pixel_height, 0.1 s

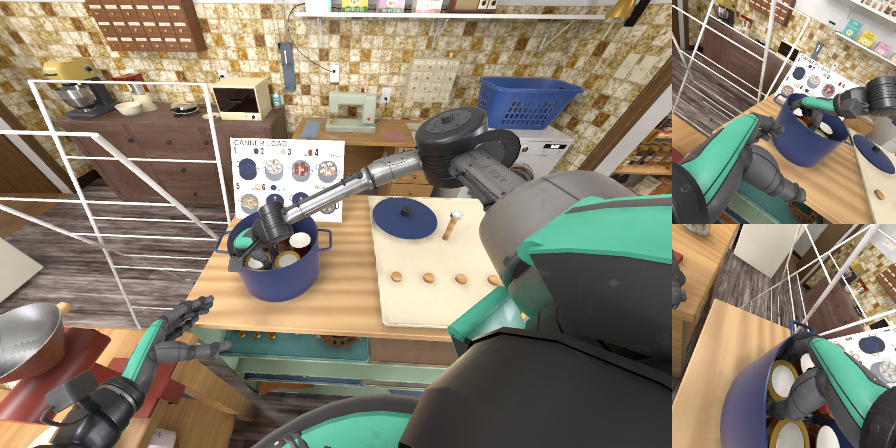R -211 490 372, 2 100 7, -88 -2 47, 68, tips 15 7 125, 23 90 126, 6 92 125, -10 43 56, -22 42 51. L -227 429 184, 69 48 55, 62 0 -78, 91, tips 15 6 124, 21 -100 125, 4 -100 125, -13 -100 121, -28 -100 105. Base. Head -32 42. Camera 598, 0 68 73, 100 -1 0

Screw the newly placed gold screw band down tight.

R256261108500500500508t500495500i500502500m500502500r500498505l501498505 L214321169t500500500i500500500m500500499r500500500l500501500 B500500500
